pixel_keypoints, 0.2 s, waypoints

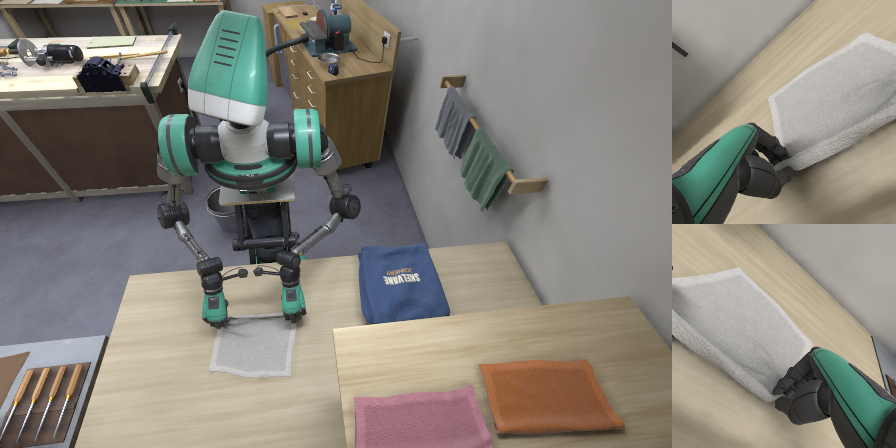R -384 333 1144, -4 58 81, 11 81 -57, 0, tips 11 37 124, 21 49 125, 1 52 127, -13 47 122, -28 49 109. L -162 315 1162, -3 58 81, -13 -81 58, 0, tips 16 -45 122, 21 -60 126, 4 -58 124, -13 -53 122, -28 -55 109. Base. Camera 1126, 2 -64 -77

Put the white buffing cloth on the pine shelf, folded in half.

R381621500390636500390645500t507528488i498485493m503489494r500501500l500501500 L451611501454627501454635501t502482491i500517494m500506497r500500500l500500500 B500500500
